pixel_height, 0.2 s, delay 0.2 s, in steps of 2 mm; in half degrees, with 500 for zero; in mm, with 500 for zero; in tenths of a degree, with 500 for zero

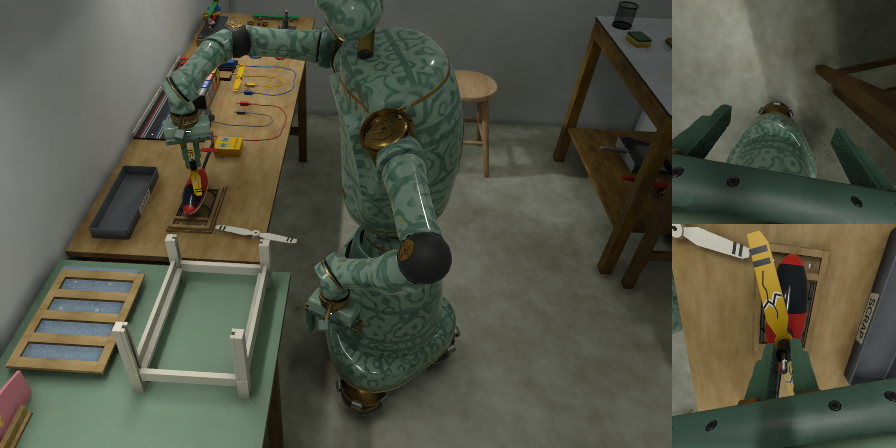R -351 865 1251, 1 100 -1, -96 0 -28, 15. L 20 1102 883, 1 100 0, -88 1 47, 110. Base. Camera 1768, 1 65 76, 100 -2 0

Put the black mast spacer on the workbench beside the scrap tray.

R189146475500500500497 L333334333 B500500500
